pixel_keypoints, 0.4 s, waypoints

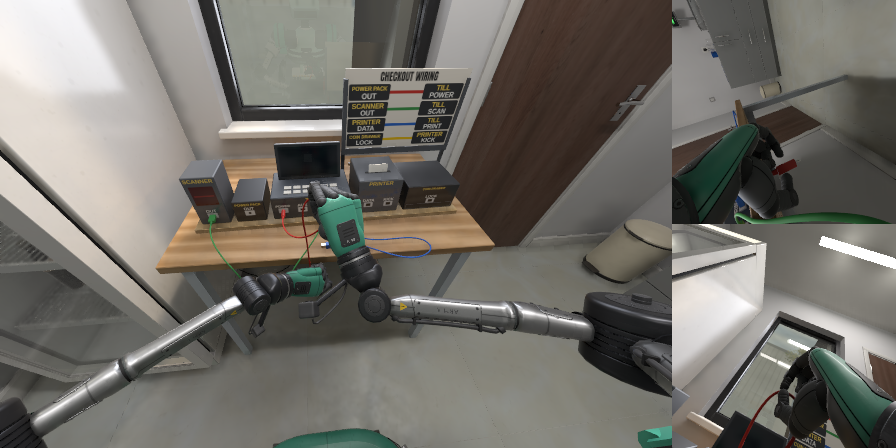R -47 -54 433, -46 -52 72, -4 -79 -61, 0, tips 17 38 107, 19 51 109, 7 45 64, -10 43 56, -22 42 51. L -63 143 647, 5 -20 98, -97 -24 0, 14, tips 17 -27 106, 17 -67 108, 6 -43 74, -10 -40 66, -22 -39 60. Base. Head -6 34. Camera 1283, 1 -73 -68

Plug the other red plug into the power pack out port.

Rt501506497i501495497m500500500r500500500l501500500 L470604501471569501484575501t500500500i500500500m500500500r500500500l500500499 B500500500 E500500
